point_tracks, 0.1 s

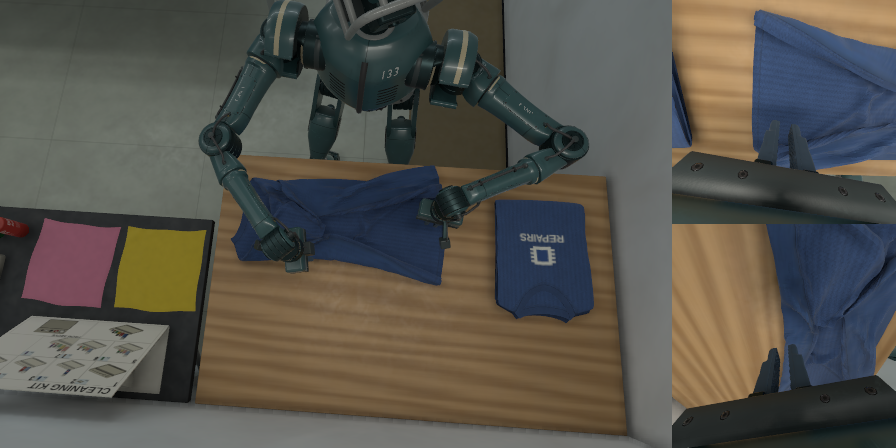R -76 85 1112, 27 19 94, -9 -97 22, 14. L 271 -6 1135, 1 22 98, -97 -25 6, 14. Base. Camera 2018, -1 -22 -98
0: (291.3, 248.3, 0.998)
1: (308.0, 259.8, 1.108)
2: (307.1, 247.8, 1.115)
10: (441.5, 210.4, 1.018)
11: (424.8, 219.5, 1.136)
12: (436.8, 222.5, 1.134)
base: (0.000, 0.000, 0.000)

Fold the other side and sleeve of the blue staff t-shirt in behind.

0: (291.4, 248.2, 0.998)
1: (308.0, 259.7, 1.108)
2: (307.1, 247.7, 1.115)
10: (441.6, 210.4, 1.018)
11: (424.9, 219.5, 1.136)
12: (436.9, 222.5, 1.134)
base: (-0.004, 0.034, 0.037)
